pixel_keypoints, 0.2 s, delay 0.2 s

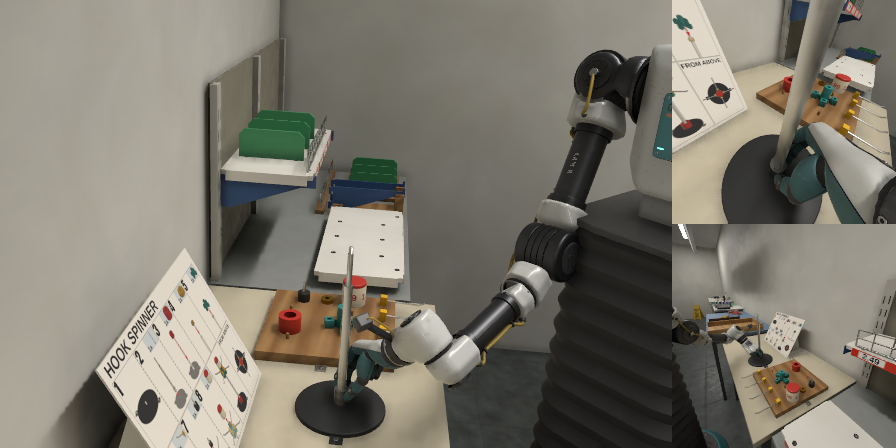R 17 307 1293, -47 85 22, -22 -36 91, 16, tips 12 32 123, 24 64 125, 7 62 125, -10 43 56, -22 42 51. Base. Camera 764, 6 -93 -35

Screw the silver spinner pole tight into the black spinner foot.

R544640505525739496512706518t502476501i500523500m500523500r500498504l500499504 B500500500
